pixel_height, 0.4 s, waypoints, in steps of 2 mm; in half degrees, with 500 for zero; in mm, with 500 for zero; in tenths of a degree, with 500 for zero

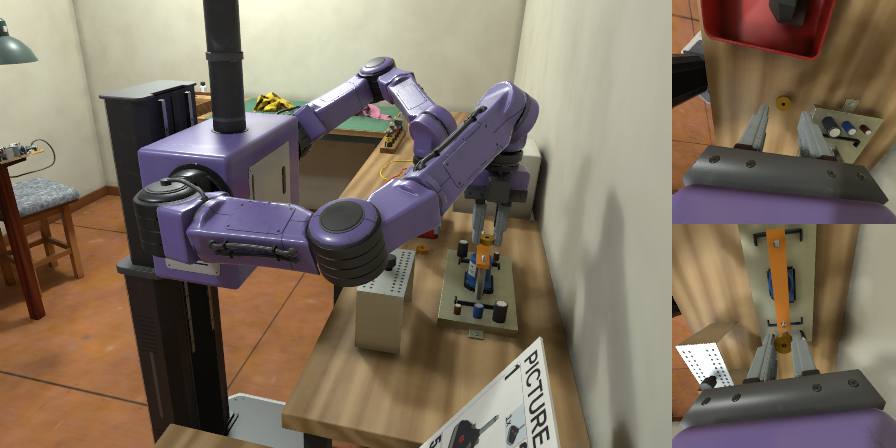R 260 365 777, 0 100 0, 99 0 -16, 24. L 195 442 991, 0 100 -1, 97 -1 -26, 43. Base. Camera 1329, 1 41 91, 100 -1 0

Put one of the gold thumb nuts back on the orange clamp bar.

R486242474500483500476 L423230437500500500500
